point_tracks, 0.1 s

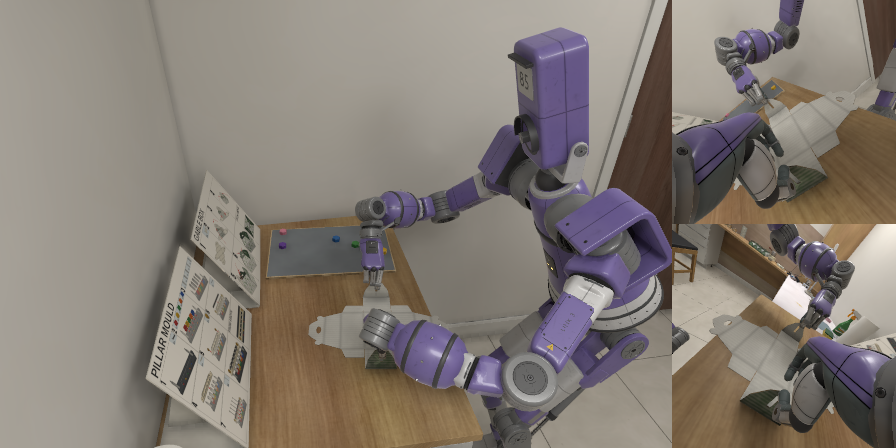R 118 178 1359, 2 89 46, -2 46 -89, 7, tips 17 32 105, 17 65 108, 6 44 74, -10 41 66. L 113 307 1158, 3 79 61, -2 61 -79, 7, tips 18 -33 105, 18 -65 107, 6 -44 74, -10 -40 66. Base. Camera 948, -3 -84 -54
0: (375.9, 248.6, 1.303)
1: (375.0, 281.3, 1.371)
2: (375.5, 286.6, 1.347)
3: (0.017, 0.032, 0.105)
4: (0.017, 0.065, 0.108)
5: (0.006, 0.044, 0.074)
6: (-0.010, 0.041, 0.066)
10: (381.8, 314.0, 1.084)
11: (380.6, 350.8, 1.147)
12: (380.0, 342.1, 1.168)
13: (0.018, -0.033, 0.105)
14: (0.018, -0.065, 0.107)
15: (0.006, -0.044, 0.074)
16: (-0.010, -0.040, 0.066)
base: (0.000, 0.000, 0.000)

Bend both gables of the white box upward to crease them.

0: (375.6, 248.8, 1.304)
1: (374.7, 281.1, 1.373)
2: (375.3, 287.2, 1.346)
3: (0.017, 0.028, 0.108)
10: (381.7, 314.8, 1.084)
11: (380.6, 352.4, 1.145)
12: (379.9, 342.0, 1.170)
13: (0.017, -0.028, 0.108)
14: (0.018, -0.065, 0.108)
16: (-0.010, -0.040, 0.065)
